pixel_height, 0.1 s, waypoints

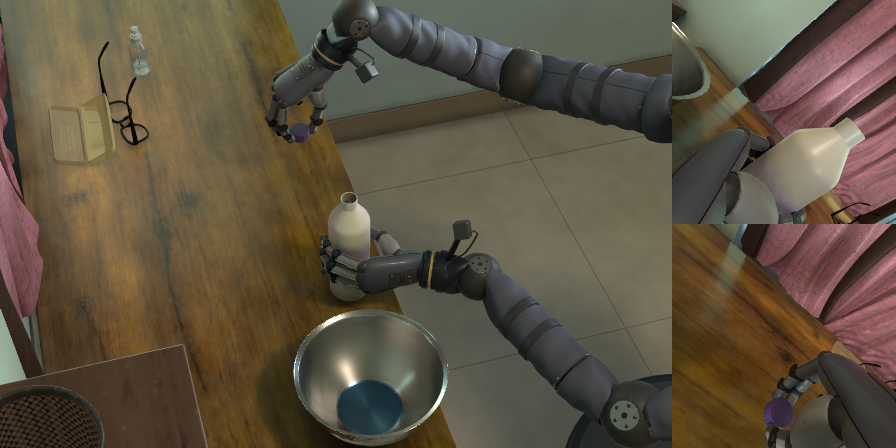R -68 1288 1378, 0 100 0, -94 0 -34, 25, tips 15 26 124, 24 65 126, 6 66 125, -10 43 56, -22 41 51. L 1 1306 1159, -68 0 74, 74 0 68, 40, tips 15 -19 124, 21 -75 125, 5 -73 125, -13 -77 121, -27 -91 109. Camera 1419, 0 74 67, 100 1 0

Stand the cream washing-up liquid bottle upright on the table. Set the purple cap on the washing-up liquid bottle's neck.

R303133148499485500485t501518495i499490497m500493498r500500500l501500500 L341234112500499500485t501466489i499519497m500510497r500506499l500501500
